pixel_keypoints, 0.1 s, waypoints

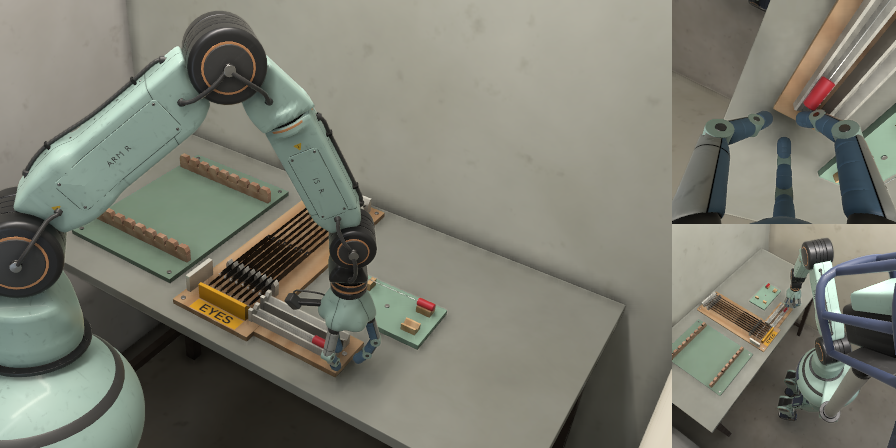R 14 226 1343, -5 82 58, 54 -47 70, 31, tips 0 -23 147, 20 13 147, -21 12 147. Base. Camera 989, 5 -82 -58

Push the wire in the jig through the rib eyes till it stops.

R506613502494706500512678503t500500500i500500500m501500500 B500499500
